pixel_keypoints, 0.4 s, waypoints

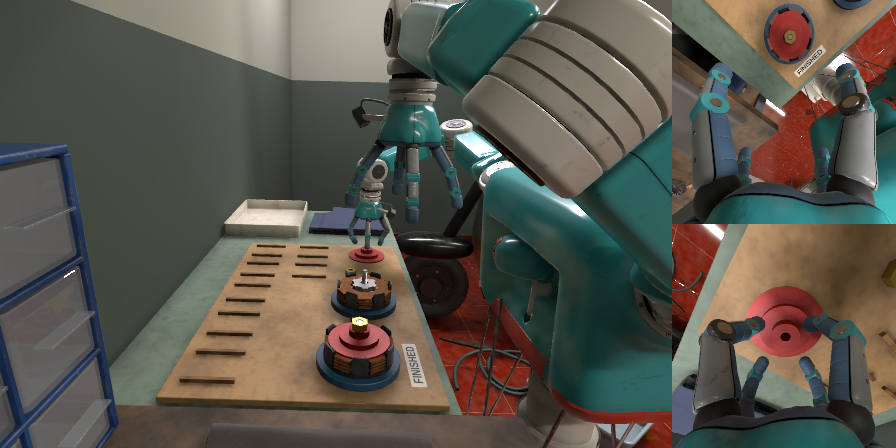R 94 51 1168, -3 95 30, -99 -6 10, 58, tips 0 -36 123, 36 0 123, 0 36 123, -36 0 123. L 93 -34 541, -2 95 31, 3 -30 95, 126, tips 0 73 123, 73 0 123, 0 -73 123, -73 0 123. Base. Camera 1223, 2 -95 -31

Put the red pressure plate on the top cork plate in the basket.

R532471501541529501518527500t500505500i496500500m500496500r505500500 L573327500 B500500500
